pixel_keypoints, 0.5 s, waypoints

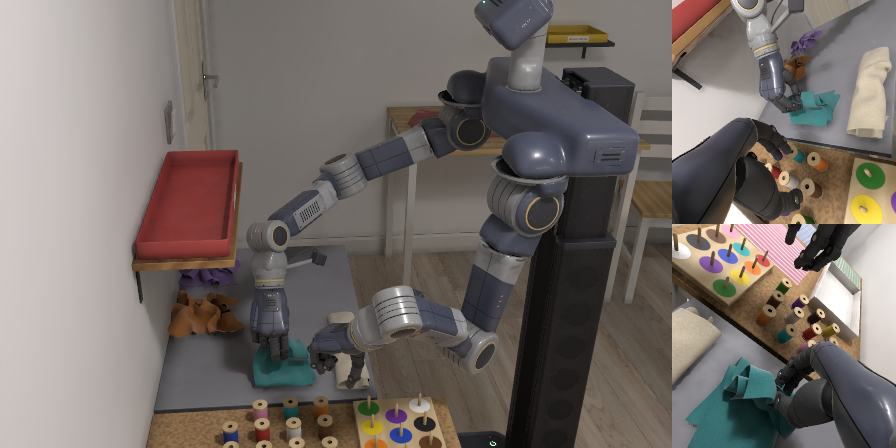R -117 260 1442, -3 83 56, 9 56 -82, 0, tips 17 43 122, 23 58 125, 7 55 124, -10 43 56, -22 42 51. L 2 268 1261, -8 86 50, 76 37 -53, 44, tips 15 -17 124, 24 -77 125, 7 -77 125, -10 -40 66, -21 -39 59. Base. Camera 942, 0 -90 -44

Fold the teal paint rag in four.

R441626507442692500442701500t500514494i499491497m499492496r500500500l501500500 L506642500515735499486707501t500501500i500501500m500501500r500500500l500500500 B500500500
